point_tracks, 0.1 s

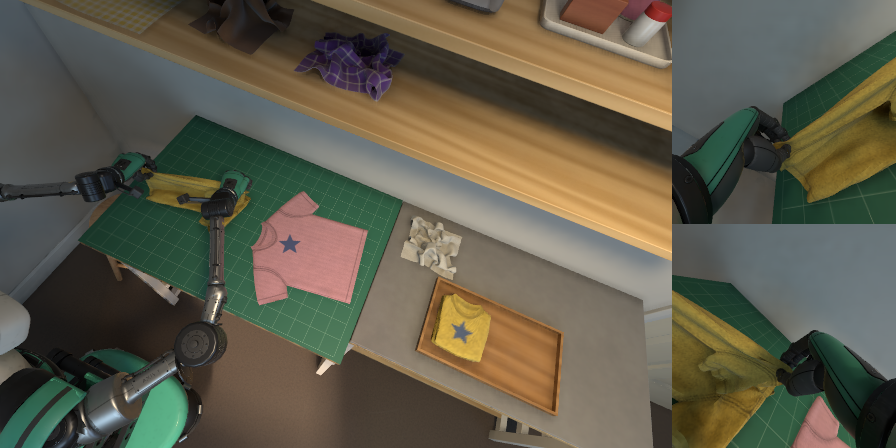R -325 -112 1067, -8 16 98, 13 -98 17, 0, tips 16 46 121, 20 61 126, 4 60 125, -13 55 122, -27 57 109. L -590 -159 1052, -3 17 99, -25 95 -17, 0, tips 16 -47 120, 20 -61 125, 4 -60 125, -12 -56 122, -28 -57 109. Base. Camera 1007, 12 -48 -87
0: (225.2, 177.4, 0.949)
1: (233.9, 191.3, 1.066)
2: (235.0, 185.4, 1.069)
3: (0.016, 0.046, 0.121)
4: (0.020, 0.061, 0.126)
5: (0.004, 0.060, 0.125)
6: (-0.013, 0.055, 0.122)
7: (-0.027, 0.057, 0.109)
10: (127.3, 159.8, 0.934)
11: (148.5, 176.1, 1.050)
12: (150.6, 170.2, 1.054)
13: (0.016, -0.047, 0.120)
14: (0.020, -0.061, 0.125)
15: (0.004, -0.060, 0.125)
16: (-0.012, -0.056, 0.122)
17: (-0.028, -0.057, 0.109)
base: (0.000, 0.000, 0.000)

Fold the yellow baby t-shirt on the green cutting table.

0: (223.6, 185.1, 0.943)
1: (232.8, 195.7, 1.061)
2: (233.8, 189.6, 1.063)
3: (0.018, 0.061, 0.114)
4: (0.020, 0.045, 0.120)
5: (0.005, 0.054, 0.123)
6: (-0.013, 0.054, 0.122)
7: (-0.027, 0.056, 0.109)
10: (124.1, 166.8, 0.927)
11: (146.6, 180.2, 1.045)
12: (148.6, 174.3, 1.048)
13: (0.017, -0.059, 0.115)
14: (0.020, -0.047, 0.120)
15: (0.004, -0.055, 0.122)
base: (0.000, 0.000, 0.001)
